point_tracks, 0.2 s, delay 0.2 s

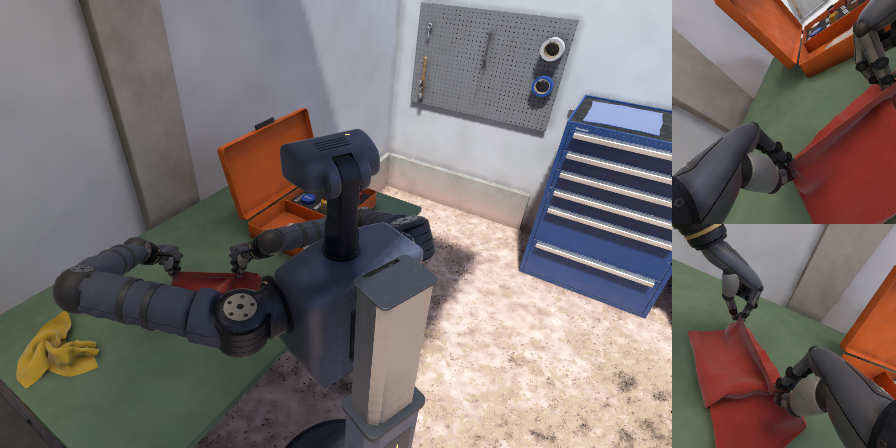R -310 151 1396, -26 80 54, -63 -56 53, 0, tips 13 37 125, 24 47 125, 6 49 126, -10 43 56, -22 42 51. L -505 150 1393, 1 75 66, -11 65 -75, 0, tips 16 -38 125, 24 -49 125, 6 -48 126, -10 -43 56, -22 -41 51. Base. Camera 1803, 1 -82 -58
0: (241.9, 241.3, 1.331)
1: (237.8, 273.1, 1.391)
2: (234.5, 269.2, 1.401)
3: (0.013, 0.037, 0.125)
4: (0.024, 0.047, 0.125)
5: (0.006, 0.049, 0.126)
6: (-0.010, 0.043, 0.056)
7: (-0.022, 0.042, 0.051)
10: (163.7, 243.1, 1.314)
11: (172.5, 273.2, 1.385)
12: (175.0, 268.5, 1.400)
13: (0.016, -0.038, 0.125)
14: (0.024, -0.049, 0.125)
15: (0.006, -0.048, 0.126)
16: (-0.010, -0.043, 0.056)
17: (-0.022, -0.041, 0.051)
base: (0.000, 0.000, 0.000)

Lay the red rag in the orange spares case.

0: (242.7, 241.9, 1.348)
1: (238.8, 273.4, 1.406)
2: (235.5, 269.6, 1.417)
3: (0.016, 0.053, 0.121)
4: (0.022, 0.042, 0.123)
5: (0.006, 0.042, 0.123)
6: (-0.010, 0.042, 0.056)
7: (-0.021, 0.041, 0.051)
10: (165.6, 244.1, 1.329)
11: (174.1, 273.7, 1.401)
12: (176.5, 269.1, 1.416)
13: (0.016, -0.051, 0.121)
14: (0.022, -0.043, 0.123)
15: (0.006, -0.043, 0.123)
16: (-0.011, -0.043, 0.056)
17: (-0.021, -0.041, 0.051)
